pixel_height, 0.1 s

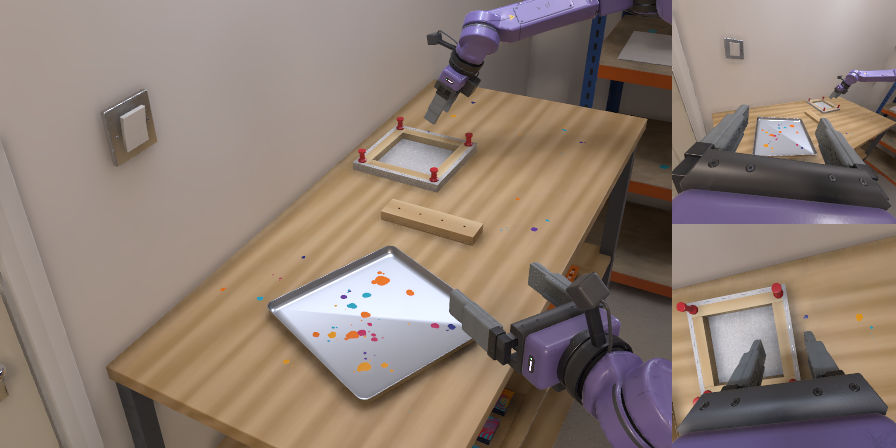R 190 734 1499, -36 91 23, 53 0 85, 56. L 151 518 617, -46 7 89, 89 5 46, 94. Base. Camera 819, -3 56 83, 100 5 0

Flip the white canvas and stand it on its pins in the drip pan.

R436116067 L500291300 B500500500
